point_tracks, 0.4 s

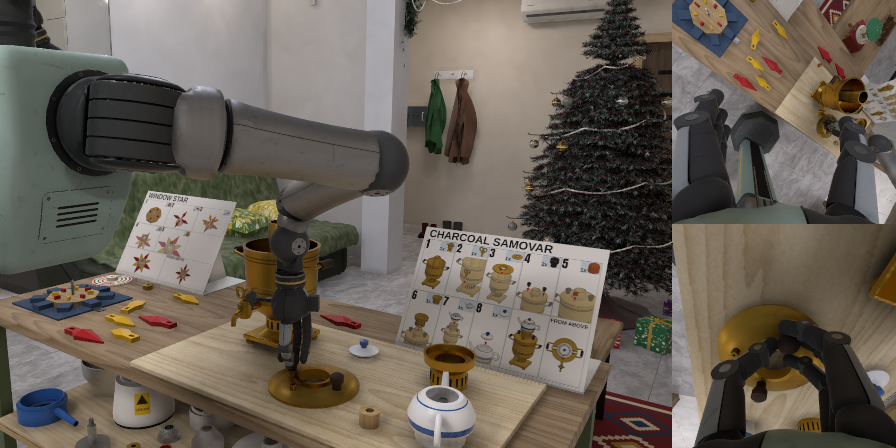R -89 267 1162, 0 98 18, 21 -17 96, 23, tips 0 -16 145, 23 3 143, 0 25 148, -23 4 142. L -561 -236 1238, 28 83 48, 96 -28 -6, 126, tips 0 76 145, 23 -74 147, 0 -74 147, -23 -74 147. Base. Camera 536, 1 -98 -19
0: (289.7, 298.5, 1.141)
1: (287.5, 360.3, 1.141)
2: (293.7, 351.8, 1.183)
3: (0.000, -0.016, 0.145)
4: (0.023, 0.003, 0.143)
5: (0.000, 0.025, 0.148)
6: (-0.023, 0.004, 0.142)
10: (43.0, 58.4, 1.180)
11: (104.2, 102.6, 1.233)
12: (40.7, 122.8, 1.242)
13: (0.000, 0.076, 0.145)
14: (0.023, -0.074, 0.147)
15: (0.000, -0.074, 0.147)
16: (-0.023, -0.074, 0.147)
base: (0.000, 0.000, 0.000)

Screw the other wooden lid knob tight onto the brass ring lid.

0: (290.1, 298.1, 1.145)
1: (287.5, 360.3, 1.142)
2: (294.1, 351.0, 1.189)
3: (0.000, -0.019, 0.145)
4: (0.023, 0.008, 0.144)
5: (0.000, 0.029, 0.148)
6: (-0.023, 0.008, 0.143)
10: (43.0, 58.5, 1.179)
11: (104.2, 102.7, 1.233)
12: (40.8, 122.9, 1.242)
base: (0.000, 0.000, 0.001)
